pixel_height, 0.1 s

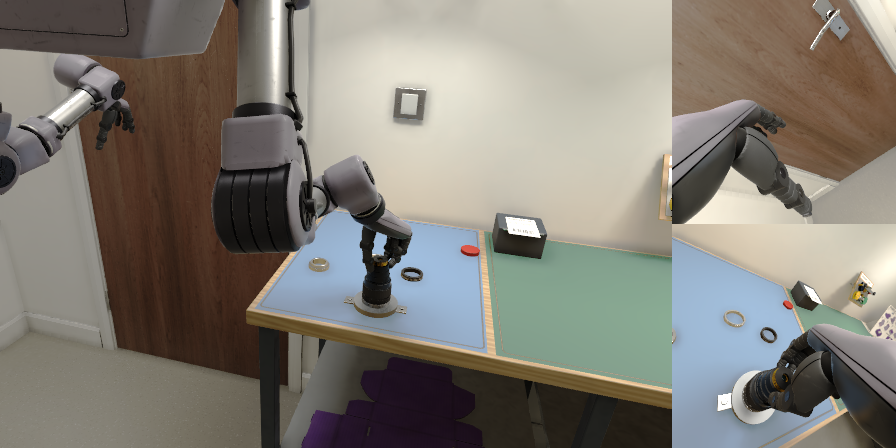R 110 441 825, -1 100 1, 79 0 61, 32, tips 14 21 124, 22 69 125, 5 68 125, -12 42 56, -28 40 51. L -551 292 1166, -25 94 24, -23 18 -96, 96, tips 15 12 123, 26 -105 124, 5 -106 125, -16 -106 122, -40 -102 103. Base. Camera 544, 2 40 92, 100 -5 0

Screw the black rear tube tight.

R379262102499554500485t502511498i500495499m500493498r500500500l500500500 L114135252 B500500500
